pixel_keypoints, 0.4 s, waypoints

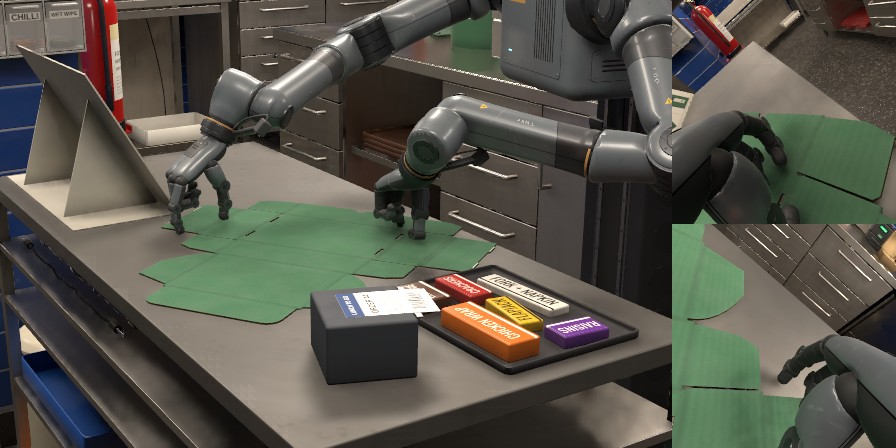R -230 -9 1842, 7 94 35, -85 24 -47, 47, tips 17 3 123, 27 89 124, 6 44 75, -13 40 67. L 113 14 1815, -3 93 36, 46 33 -82, 24, tips 18 -19 108, 26 -74 109, 6 -44 75, -13 -40 67. Base. Camera 1404, -1 -95 -30

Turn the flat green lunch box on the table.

R354391500379486500347500501t500500500i500500500m500500500r500501500 L570411500574521499558505502t500500501i500500500m500500500r500500501 B500500500
